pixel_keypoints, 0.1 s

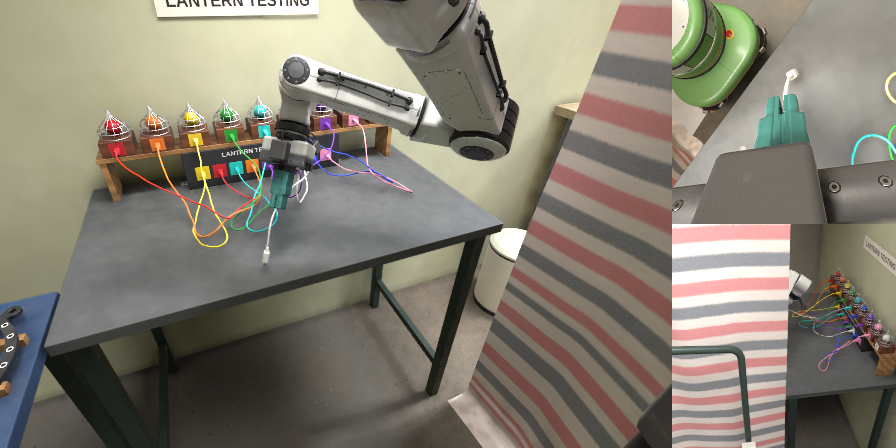R -113 -42 693, -20 98 4, -94 -20 28, 3. Base. Camera 1309, 1 -83 -56

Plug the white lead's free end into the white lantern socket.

R446359507435449508428446506 B500500500
